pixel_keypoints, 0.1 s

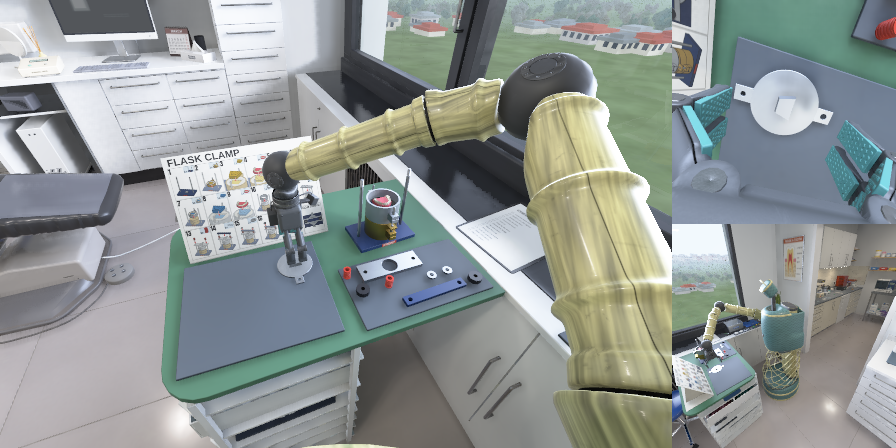R -118 59 822, 0 76 65, 31 61 -73, 107. Base. Head -5 40. Camera 656, 0 -76 -64

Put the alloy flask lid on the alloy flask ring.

R451481505453518487460550523 B500500500 E499500
